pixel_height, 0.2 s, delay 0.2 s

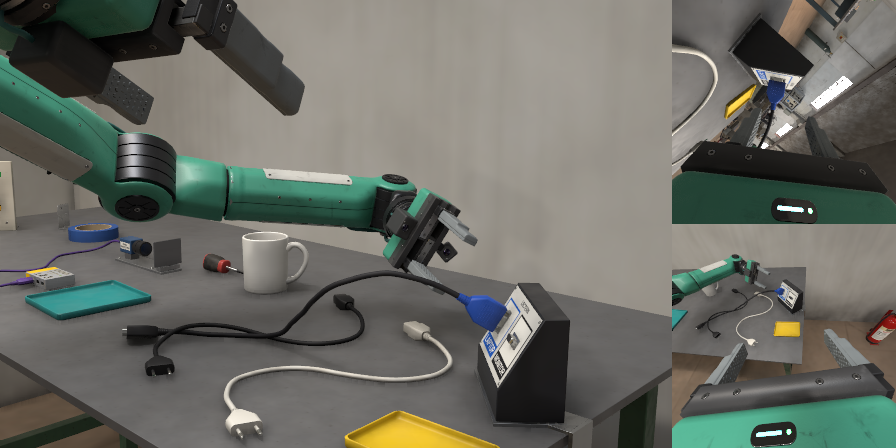R -80 9 468, 49 51 71, 84 -7 -53, 110. L 147 224 953, 31 21 -93, 50 -87 -3, 63. Camera 358, 0 18 98, 100 0 0

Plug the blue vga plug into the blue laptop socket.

R202096349500500500500 L449257137500500500500
